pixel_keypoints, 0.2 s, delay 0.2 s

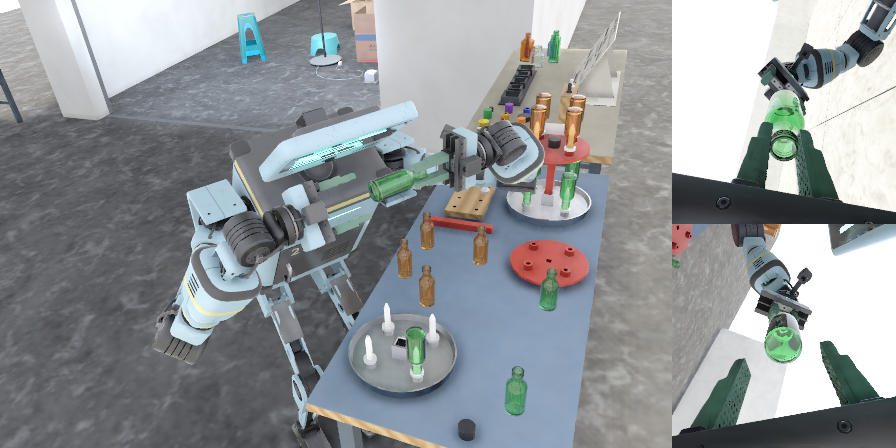R 36 -46 1014, 87 -34 36, -37 -93 0, 66. L 157 -93 1063, -87 34 -36, 10 84 54, 22. Base. Camera 995, -11 -83 -54

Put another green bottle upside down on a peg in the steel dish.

R469490506535490506518423506 L631397500582432494581418506 B500500500
